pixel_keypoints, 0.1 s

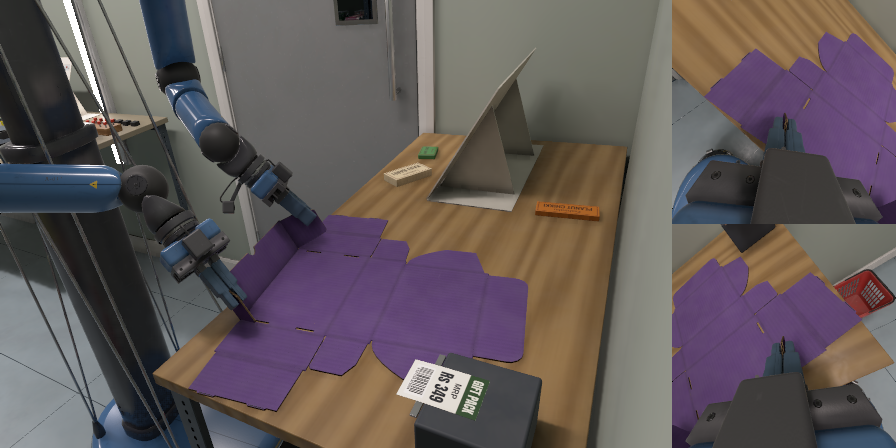R -158 116 766, 65 76 -2, -68 56 -47, 6. L -57 -16 990, 75 63 21, 3 28 -96, 6. Base. Camera 513, -10 -88 -47

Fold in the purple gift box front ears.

R354518506412591520405602517 L425431494468496484471490477 B500500500
